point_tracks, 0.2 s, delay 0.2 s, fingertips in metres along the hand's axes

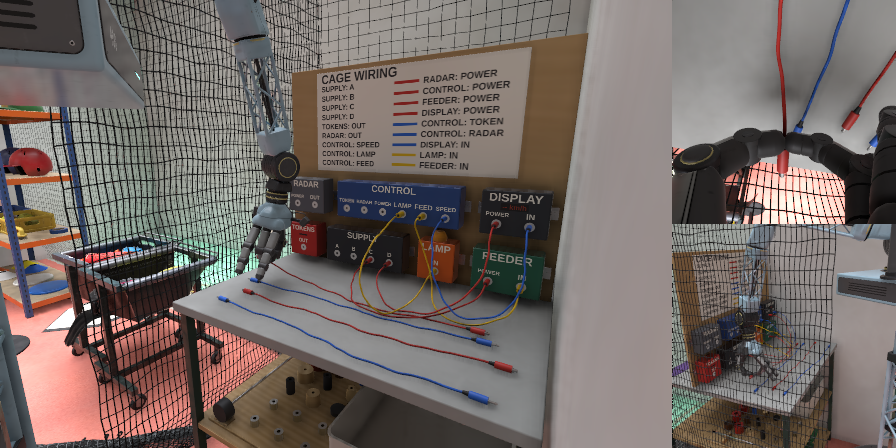R -193 109 1030, -15 97 20, -30 15 -94, 0, tips 0 -11 157, 30 108 170, 0 10 159, -30 106 171. Base. Camera 390, 0 -98 -22
0: (273.0, 220.4, 1.006)
1: (269.8, 259.8, 1.040)
2: (266.5, 261.5, 1.021)
3 thumb: (0.000, -0.011, 0.157)
4 index: (0.030, 0.108, 0.170)
5 middle: (0.000, 0.010, 0.159)
6 ring: (-0.030, 0.106, 0.171)
base: (0.000, 0.000, 0.000)

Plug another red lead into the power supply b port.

0: (265.3, 189.3, 0.965)
1: (263.4, 231.3, 1.000)
2: (259.0, 232.5, 0.982)
3 thumb: (0.000, -0.005, 0.155)
4 index: (0.030, 0.104, 0.173)
5 middle: (0.000, 0.000, 0.155)
6 ring: (-0.030, 0.103, 0.173)
